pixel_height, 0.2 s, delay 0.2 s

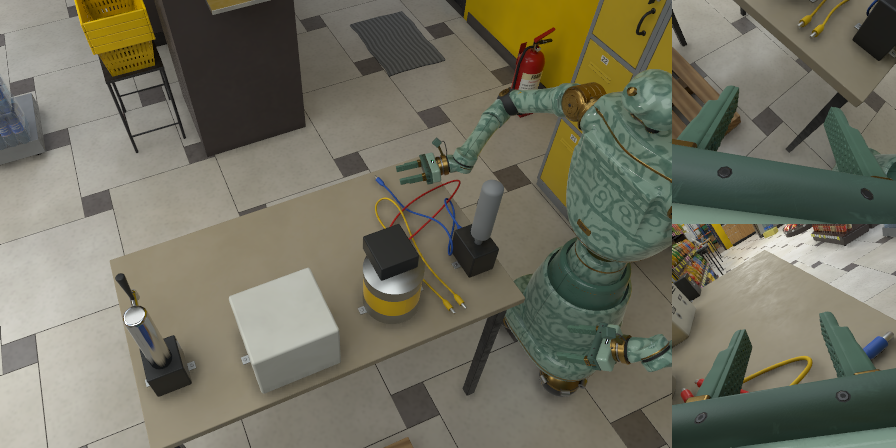R 173 1439 1325, -98 16 -13, -10 21 97, 62. L 553 1392 686, -70 57 42, 52 0 85, 78. Base. Camera 1564, -2 79 62, 100 3 0

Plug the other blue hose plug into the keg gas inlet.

R395172117502534488499 L567341171 B500500500
